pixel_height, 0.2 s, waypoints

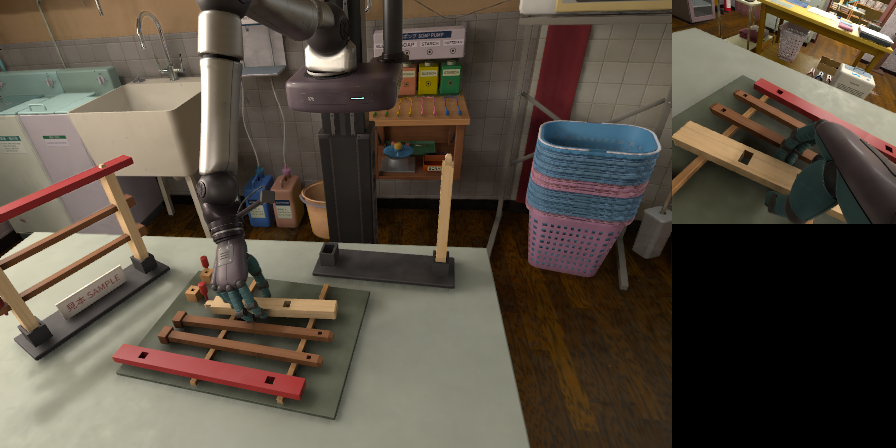R -188 554 576, 34 94 -4, -13 0 -99, 40, tips 15 19 125, 24 74 126, 6 74 125, -10 40 66, -22 39 60. Base. Camera 590, -4 55 83, 100 8 0

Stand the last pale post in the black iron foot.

R261303036500501500472t501509500i497491500m497490500r500499500l500500500
